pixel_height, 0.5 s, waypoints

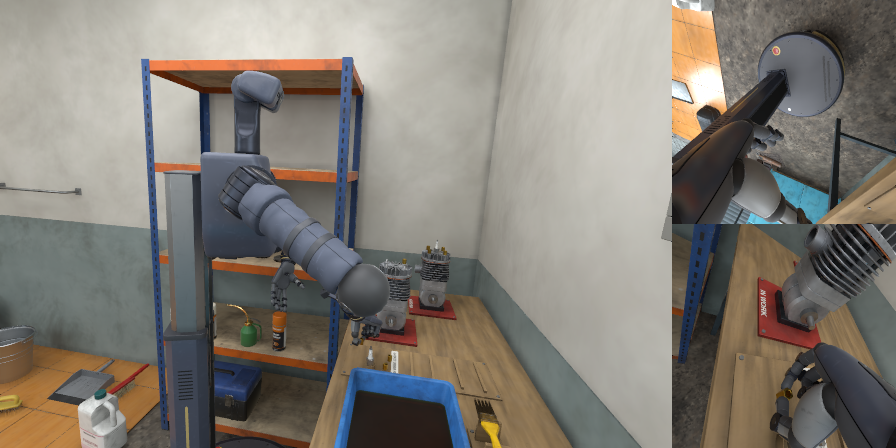R 107 547 934, 0 100 0, 62 0 78, 2, tips 18 34 106, 19 57 108, 7 44 63, -10 41 57, -21 40 52. L -134 483 1114, 42 40 -81, 60 -80 -9, 96, tips 15 12 123, 21 -106 124, 4 -106 125, -13 -107 122, -28 -104 102. Base. Camera 602, 1 18 98, 100 -5 0

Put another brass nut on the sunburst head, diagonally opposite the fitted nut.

R367312150500478501498t501509496i502490495m500500500r499503498l500502499 L292297119 B500500500
